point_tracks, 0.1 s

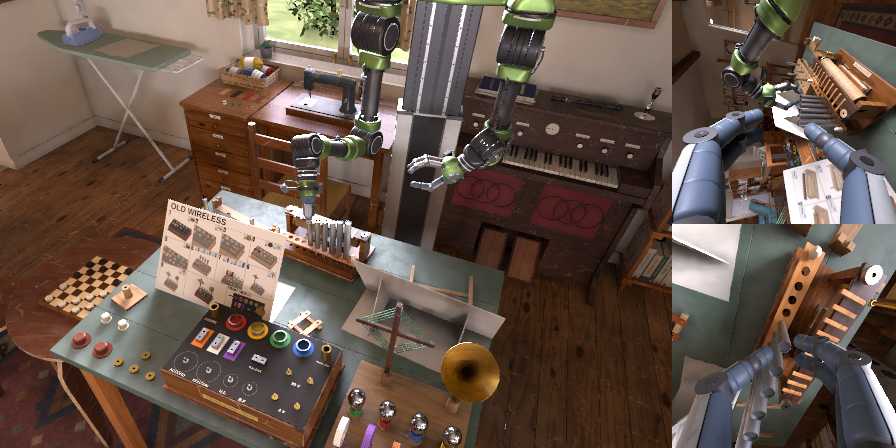R -88 -25 1472, -1 73 69, -4 -69 73, 23, tips 0 -21 145, 12 19 146, -12 19 146. L 245 -149 1407, -97 15 18, 24 72 65, 44, tips 0 31 145, 12 -31 147, -12 -30 147. Base. Camera 1133, 3 -77 -64
0: (306.8, 186.5, 1.389)
1: (307.9, 219.7, 1.456)
2: (308.0, 210.9, 1.487)
3: (0.000, -0.021, 0.145)
4: (0.012, 0.019, 0.146)
5: (-0.012, 0.019, 0.146)
10: (452.5, 168.5, 1.385)
11: (414.6, 183.2, 1.428)
12: (412.1, 167.0, 1.386)
13: (0.000, 0.031, 0.145)
14: (0.012, -0.031, 0.147)
15: (-0.012, -0.030, 0.147)
base: (0.000, 0.000, 0.000)

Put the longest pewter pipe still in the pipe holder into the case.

0: (292.1, 174.1, 1.382)
1: (293.6, 208.1, 1.449)
2: (294.1, 199.4, 1.480)
14: (0.012, -0.030, 0.146)
